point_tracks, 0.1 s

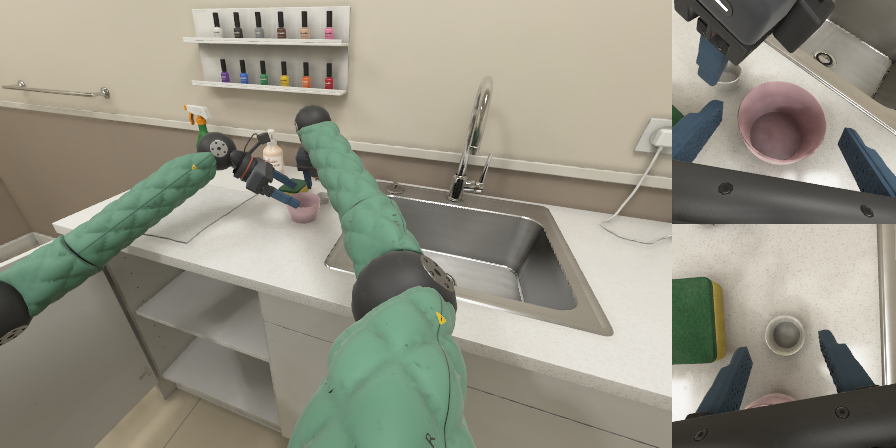R -41 -113 874, 6 58 81, 98 11 -15, 64. L -114 -82 793, 80 43 43, 18 51 -84, 110. Camera 1328, 2 -86 -52
0: (316.5, 152.5, 0.776)
1: (307.1, 182.9, 0.880)
2: (335.1, 185.5, 0.867)
10: (250.6, 169.3, 0.742)
11: (293.6, 203.1, 0.738)
12: (290.7, 182.4, 0.848)

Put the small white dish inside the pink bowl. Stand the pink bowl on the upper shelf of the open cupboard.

0: (317.6, 160.5, 0.798)
1: (308.3, 189.2, 0.902)
2: (335.7, 191.8, 0.889)
10: (259.3, 177.3, 0.756)
11: (301.6, 210.5, 0.753)
12: (297.6, 189.1, 0.863)
